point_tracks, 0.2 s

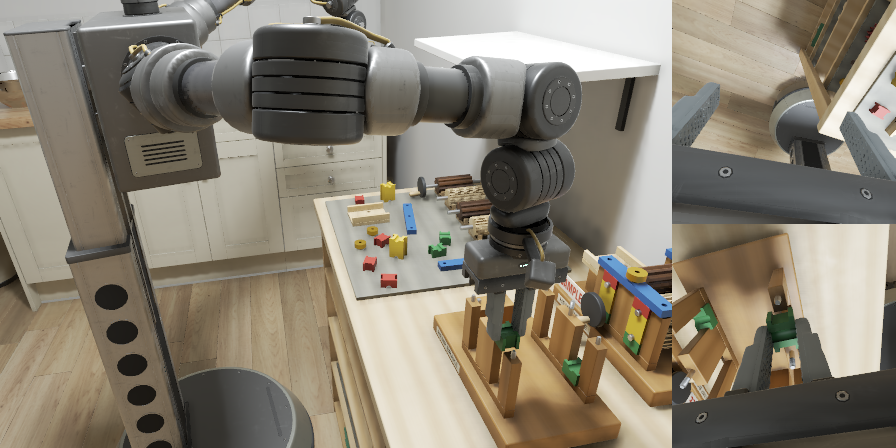R 217 131 640, 5 89 45, -98 12 -13, 23. L 43 -348 1437, 5 89 46, 31 43 -85, 110. Base. Camera 575, -5 -89 -46
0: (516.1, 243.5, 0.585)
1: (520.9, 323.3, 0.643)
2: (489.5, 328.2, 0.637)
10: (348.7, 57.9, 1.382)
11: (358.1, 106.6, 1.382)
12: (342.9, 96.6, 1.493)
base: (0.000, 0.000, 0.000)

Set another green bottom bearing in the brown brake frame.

0: (517.0, 244.2, 0.586)
1: (512.8, 325.4, 0.642)
2: (498.1, 327.6, 0.639)
10: (348.7, 57.9, 1.382)
11: (358.1, 106.6, 1.382)
12: (342.9, 96.7, 1.493)
